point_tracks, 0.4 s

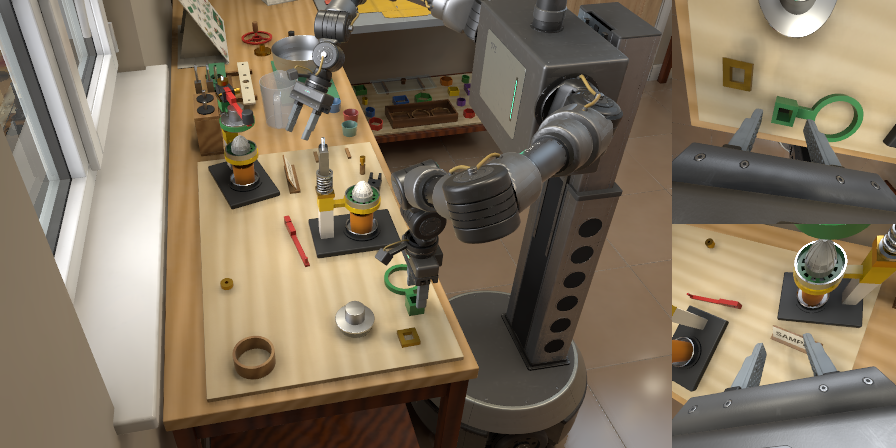R -101 -247 1694, -40 89 21, -70 -44 56, 53. L 173 144 1364, 2 77 63, -19 -62 76, 58. Base. Camera 1046, -2 -77 -63
0: (314.5, 87.9, 1.669)
1: (306.2, 135.3, 1.674)
2: (287.9, 125.4, 1.714)
10: (419.2, 248.3, 1.288)
11: (410.6, 277.8, 1.394)
12: (421.0, 303.2, 1.334)
base: (0.000, 0.000, 0.000)

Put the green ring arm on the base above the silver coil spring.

0: (314.6, 87.9, 1.669)
1: (306.3, 135.2, 1.674)
2: (288.0, 125.4, 1.714)
10: (418.0, 259.2, 1.306)
11: (409.7, 288.5, 1.409)
12: (418.9, 312.1, 1.354)
